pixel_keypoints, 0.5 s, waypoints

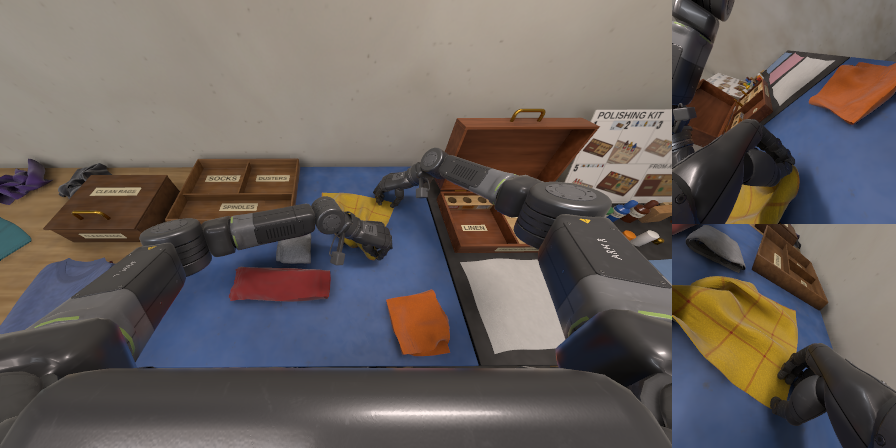R 179 -74 793, 0 58 82, -93 -31 22, 27, tips 15 26 124, 21 68 126, 4 68 125, -13 68 121, -27 70 109. L 122 90 648, 21 57 80, -98 11 17, 0, tips 13 -43 124, 22 -48 125, 4 -51 126, -13 -47 122, -28 -49 109. Base. Head 0 54. Camera 623, 0 -58 -82

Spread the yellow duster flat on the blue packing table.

R555432507557472504541465508t500499500i500501500m500500500l500499500 L538512499t504479491i498510496m500506497r500500500l500500500 B500500500
